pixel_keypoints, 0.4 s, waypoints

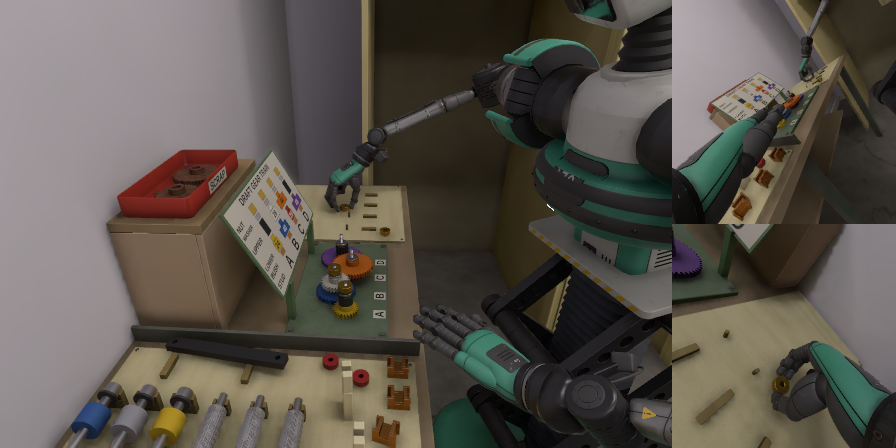R 25 -54 1232, 3 88 47, -97 14 -19, 27, tips 15 27 123, 24 68 125, 6 70 124, -10 41 66, -22 40 59. L 195 224 623, -20 60 78, 48 75 -45, 30, tips 55 -104 74, 27 -144 97, 4 -153 102, -17 -145 98, -40 -122 85. Base. Camera 547, -3 -88 -47

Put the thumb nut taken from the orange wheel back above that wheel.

R506415500511471498504472502t504533487i498482495m499482494r500500498l501500498 L669676499637741501618700498t500500499i501501500m500501500r500500500 B500500500
